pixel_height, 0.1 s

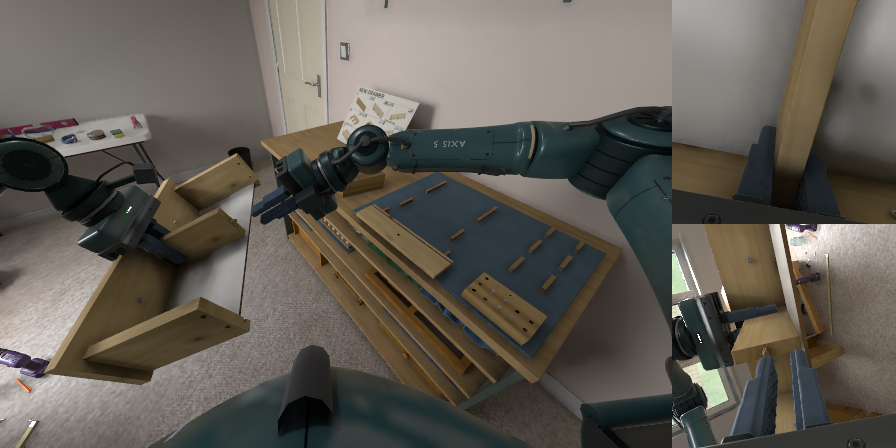R -128 256 311, -86 49 -14, 47 87 13, 13. L -290 323 280, 42 90 11, 18 3 -98, 14. Base. Head -5 42. Camera 550, 0 67 74, 100 0 0

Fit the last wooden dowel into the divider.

R277216275507499484524 L177250230500500500486 E499500
